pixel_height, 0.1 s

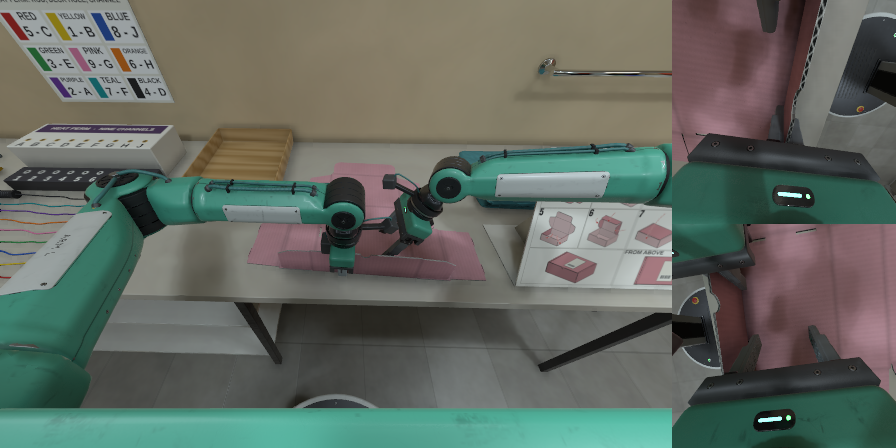R 121 467 377, -44 90 2, 4 0 100, 70. L 16 496 317, 0 100 1, -9 1 -100, 3. Base. Head 0 47. Camera 511, 0 73 68, 100 0 0

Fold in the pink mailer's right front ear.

R405234072495517497496 L342271003499500500498 B500500500
